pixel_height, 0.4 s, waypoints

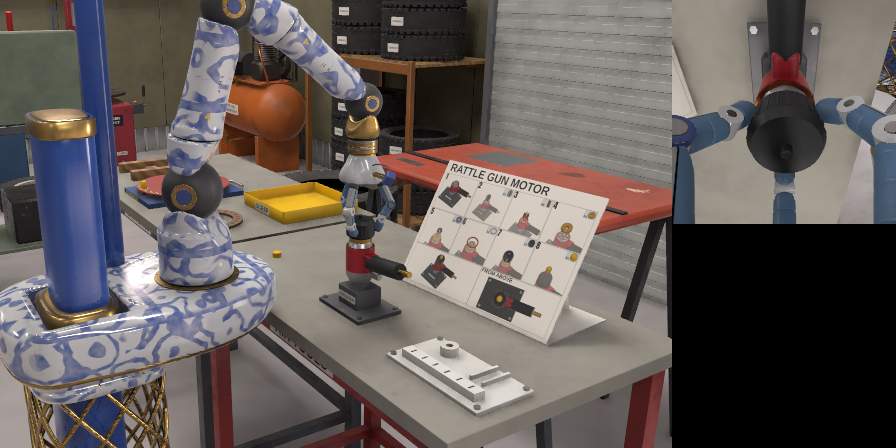R 54 455 1448, 0 100 -2, -100 0 -6, 52, tips 0 -33 146, 31 18 146, -29 18 146. Base. Camera 637, 0 30 95, 100 0 0

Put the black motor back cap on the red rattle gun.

R360229172501500500486t500512497i483491494m516492495 B500500500
